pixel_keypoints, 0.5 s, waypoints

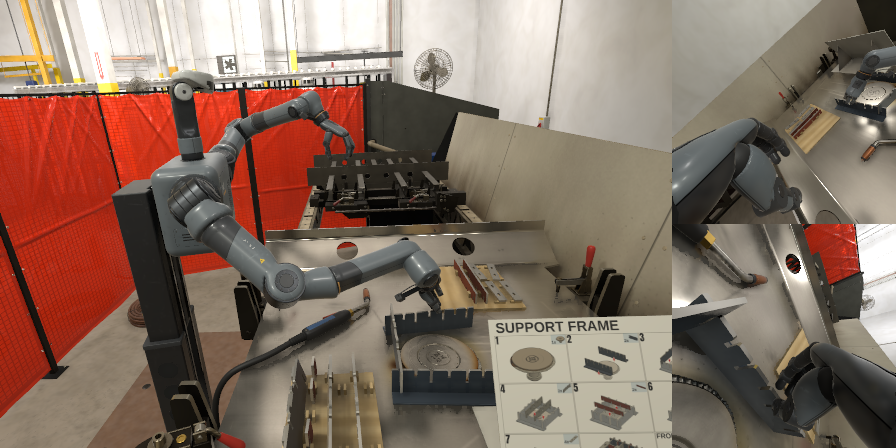R 298 247 1111, 51 80 31, -7 -32 94, 11, tips 17 34 122, 25 61 124, 6 62 124, -13 41 66. L 9 -252 1385, 5 94 33, -97 -2 23, 45, tips 17 -16 123, 26 -78 125, 6 -77 125, -15 -78 121. Base. Camera 714, -5 -94 -34

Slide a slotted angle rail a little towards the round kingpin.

R580585506600636502596625510t499498501i500501501m500501501r500500501 L500348500t500500500i500499500m500500500r500500500 B500500500
